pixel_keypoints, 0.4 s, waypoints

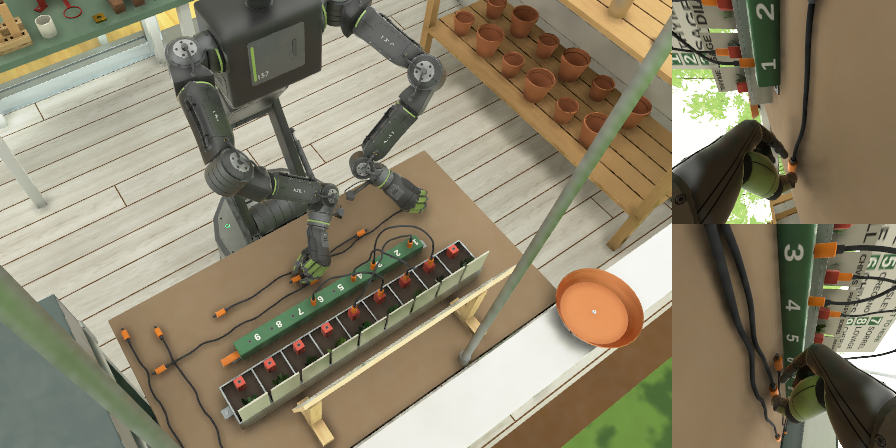R -94 136 1546, -66 70 26, 57 70 -44, 9, tips 15 29 124, 15 64 126, 6 43 74, -10 40 66, -21 39 60. L 244 -68 1687, 68 2 73, -47 -75 46, 12, tips 15 -28 125, 15 -65 125, 7 -44 74, -10 -40 66, -22 -39 60. Base. Camera 2206, 3 -53 -85

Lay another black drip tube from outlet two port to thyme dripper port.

R493531505461572505467584505t500500500i500500500m500500500r500500500l500500499 L557462504578458505585474503t500500500i500500500m500500499r500500500l500500500 B500500500
